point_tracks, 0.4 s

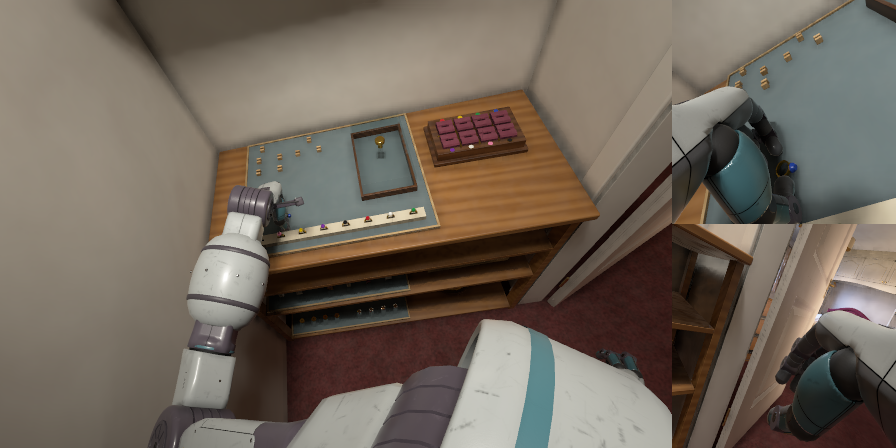R 629 342 828, 32 -5 95, 47 -86 -20, 30, tips 21 33 154, 30 83 155, 6 83 154. L -149 -22 996, 19 52 83, 24 80 -55, 16, tips 24 -33 133, 26 -84 135, 9 -54 93. Base. Camera 1604, -18 -52 -83
0: (621.1, 391.6, 0.714)
1: (591.5, 374.2, 0.833)
2: (604.5, 358.1, 0.823)
3: (0.021, 0.033, 0.154)
4: (0.030, 0.083, 0.155)
5: (0.006, 0.083, 0.154)
10: (268.8, 190.3, 0.896)
11: (284.3, 220.2, 0.986)
12: (282.4, 210.5, 1.005)
13: (0.024, -0.033, 0.133)
14: (0.026, -0.084, 0.135)
15: (0.009, -0.054, 0.093)
base: (0.000, 0.000, 0.000)

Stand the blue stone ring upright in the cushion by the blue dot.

0: (621.1, 391.6, 0.714)
1: (591.5, 374.2, 0.833)
2: (604.4, 358.0, 0.823)
10: (268.9, 190.6, 0.896)
11: (284.2, 219.5, 0.988)
12: (282.6, 211.4, 1.004)
13: (0.024, -0.037, 0.133)
14: (0.027, -0.079, 0.135)
